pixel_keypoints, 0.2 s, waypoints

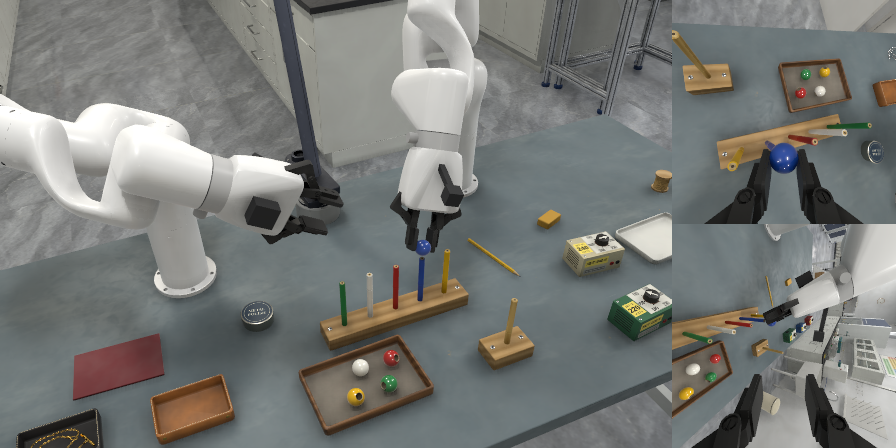R -25 -19 862, 85 21 48, 44 -78 -44, 44. L 149 21 1016, -13 98 14, -96 -9 -25, 26. Camera 1653, -5 -79 -61

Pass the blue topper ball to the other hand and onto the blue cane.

R407450500 L593420502574521505594524503
